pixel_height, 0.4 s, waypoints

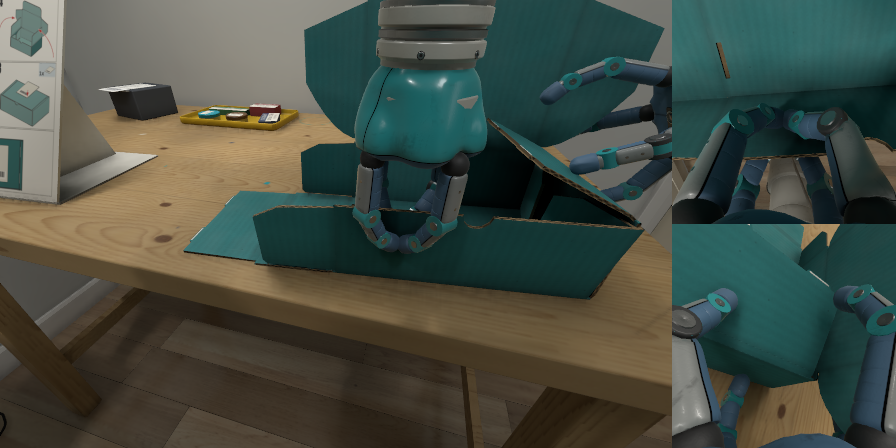R 230 96 283, -84 47 26, 34 9 94, 98, tips 0 -52 124, 55 0 123, 0 59 123, -54 0 123. L 53 140 197, 0 100 2, 85 -1 52, 1, tips 0 6 121, 7 0 122, 0 -9 122, -7 0 122. Base. Head 9 33. Camera 194, 0 55 84, 100 0 0

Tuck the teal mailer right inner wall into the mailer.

R556167079494503495499t500494499i500500500m500492501r500500500 L397241045499501500499t500476482i466500467m500534469r534500467 B500500500
